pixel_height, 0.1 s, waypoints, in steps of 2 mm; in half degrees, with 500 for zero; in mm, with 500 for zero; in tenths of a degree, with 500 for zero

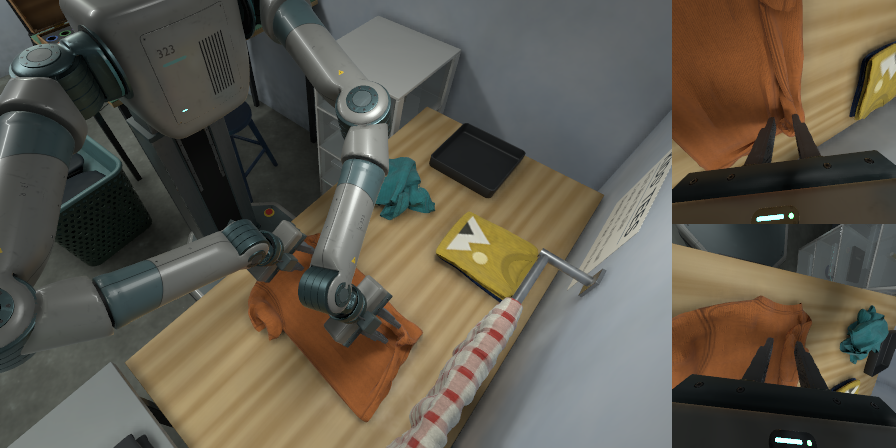R -79 772 441, 34 86 38, 63 -51 58, 40. L 110 776 264, 50 86 3, 66 -41 62, 31. Base. Camera 1608, 0 82 57, 100 0 0

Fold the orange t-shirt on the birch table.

R298257428484500514503 L387330428489499515500 B500501500
